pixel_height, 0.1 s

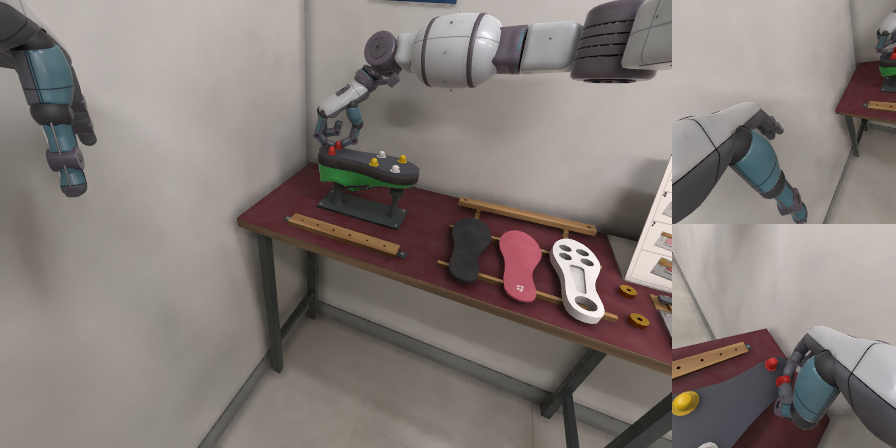R 16 338 842, 2 100 -1, -99 2 -11, 3, tips 24 40 133, 27 73 135, 9 54 86. L -292 161 351, 0 100 0, 51 0 -86, 119, tips 21 13 152, 30 -130 154, 6 -130 154. Base. Camera 497, 2 58 82, 100 -4 0

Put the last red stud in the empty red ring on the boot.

R336146159501534500498t501504499i501496498m500500496 L074153336500500500500 B500500500
